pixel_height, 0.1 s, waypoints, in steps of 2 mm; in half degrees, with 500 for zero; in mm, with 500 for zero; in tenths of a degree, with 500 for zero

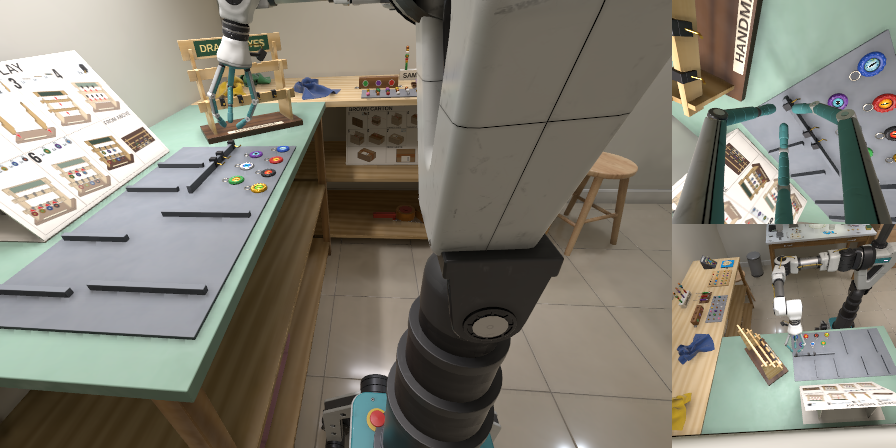R -294 242 839, -29 96 3, 33 13 -94, 29, tips 0 -21 199, 18 11 199, -18 10 199. Base. Camera 1143, -3 58 82, 100 5 0

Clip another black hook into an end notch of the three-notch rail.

R229123449501492498499t500501500i500500500m500500500 B500500500
